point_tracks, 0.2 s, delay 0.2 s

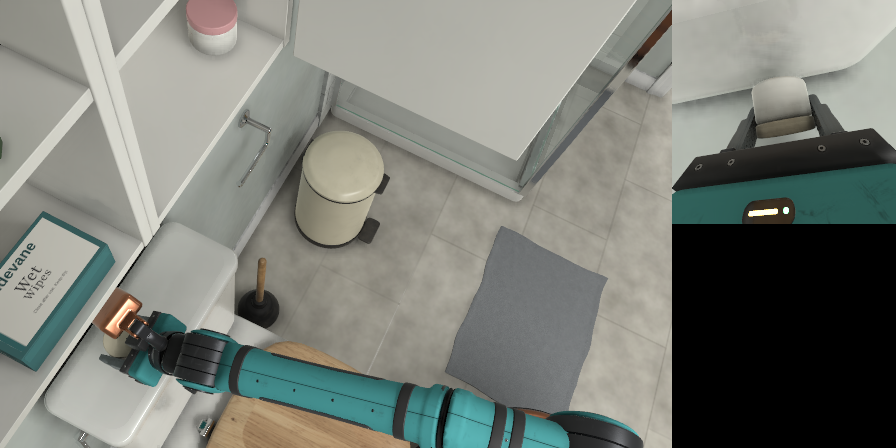R -375 201 1101, -80 -4 60, -37 81 -45, 65. Camera 1189, 13 -43 -89
0: (162.7, 349.7, 1.029)
1: (131.2, 317.2, 1.120)
2: (105.5, 361.4, 1.082)

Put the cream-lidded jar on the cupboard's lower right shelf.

0: (198.3, 329.4, 0.962)
1: (160.5, 299.1, 1.051)
2: (137.1, 339.9, 1.018)
